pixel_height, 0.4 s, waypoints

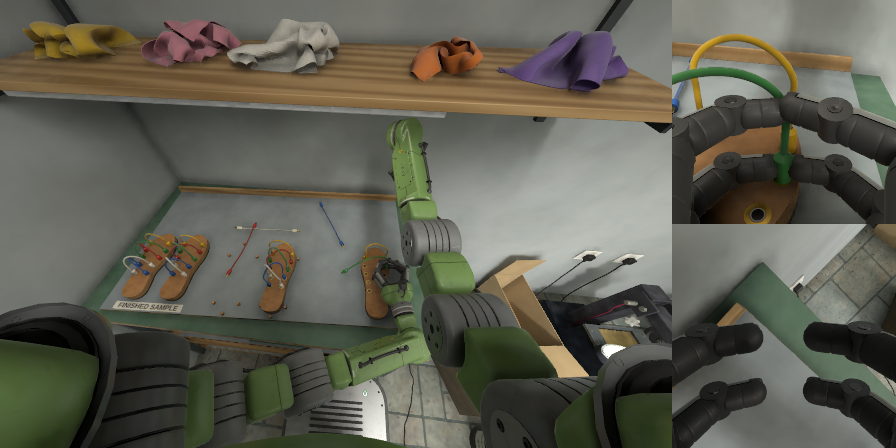R 265 550 628, 32 91 27, 65 0 -76, 21, tips 19 -18 131, 18 19 131, -18 19 130, -18 -19 130. L 170 666 370, -14 2 99, 99 -1 14, 0, tips 22 4 129, 18 -6 132, -18 -10 130, -18 10 130. Base. Camera 730, 0 78 62, 100 0 0

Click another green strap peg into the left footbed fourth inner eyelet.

R407182179500500500499t500500500i500500500m500500501r500500500 L385260064500499501500t496511499i500491496m500494498r500506498 B500500500
